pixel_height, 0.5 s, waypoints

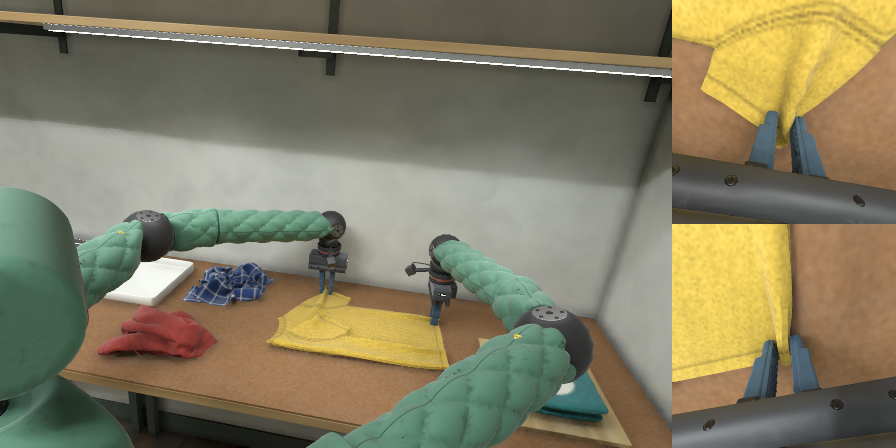R 323 666 1087, 0 100 0, 11 0 99, 15. L 18 666 1214, 0 100 0, -99 0 15, 15. Base. Camera 680, 3 35 94, 100 -7 0

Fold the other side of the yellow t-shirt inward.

R433319012500500500491 L326289013500500500485 B500500500
